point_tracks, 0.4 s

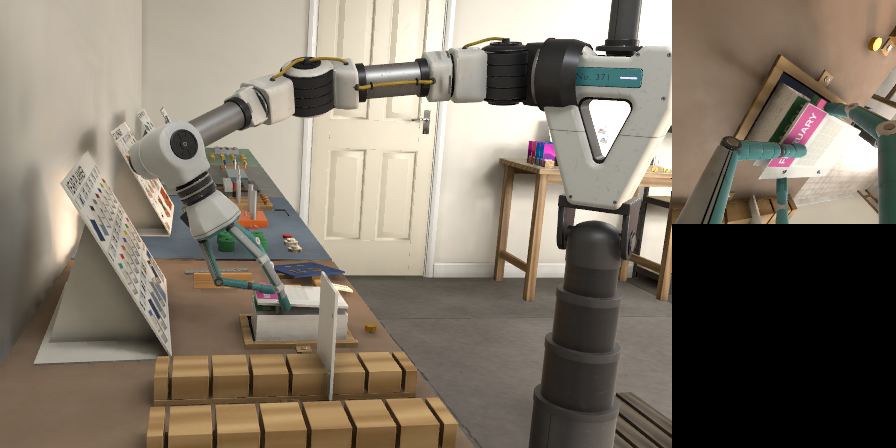R -121 130 1194, 46 85 27, 86 -49 9, 88, tips 0 24 184, 57 30 201, -57 30 202. Base. Camera 1222, 6 -98 -19
0: (226.1, 240.4, 1.162)
1: (233.5, 317.7, 1.189)
2: (290.5, 284.8, 1.199)
3: (0.000, 0.024, 0.184)
4: (0.057, 0.030, 0.201)
5: (-0.057, 0.030, 0.202)
base: (0.000, 0.000, 0.000)

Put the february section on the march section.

0: (225.9, 241.7, 1.163)
1: (237.3, 316.6, 1.191)
2: (286.4, 288.2, 1.199)
3: (0.000, 0.023, 0.184)
4: (0.046, 0.028, 0.202)
5: (-0.046, 0.028, 0.202)
